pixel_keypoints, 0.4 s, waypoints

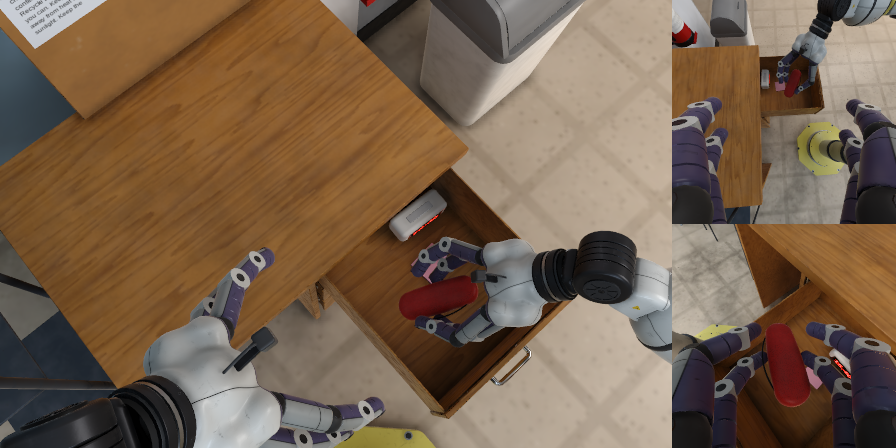R 189 141 1141, -65 22 72, -3 -96 27, 72, tips 29 -49 235, 29 49 234, -29 42 240, -29 -43 240. L -47 155 758, 48 -11 87, 60 77 -23, 202, tips 29 117 235, 29 -117 234, -29 -117 234, -29 117 234. Camera 1396, 0 -27 -96

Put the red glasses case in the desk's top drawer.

R624615637583660628579593627t500500500i500500500m500490498r500510498 L406724500514786500415576500
